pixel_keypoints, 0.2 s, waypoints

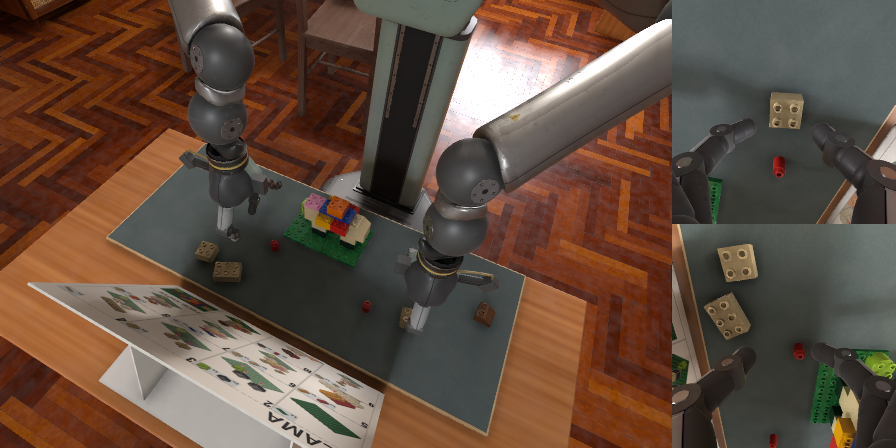R -167 -6 724, -4 60 80, 34 -75 57, 45, tips 0 -32 145, 23 102 129, 0 31 147, -23 97 134. L 134 141 681, -6 60 80, -26 76 -59, 45, tips 0 32 145, 23 -103 129, 0 -31 147, -23 -103 129. Base. Camera 688, 5 -59 -80

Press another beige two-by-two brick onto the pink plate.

R368442518373531512392488517t500500500i500500500m500500500r500505495 L595569500574650498580595502t500500500i500500500m500500500 B500500500
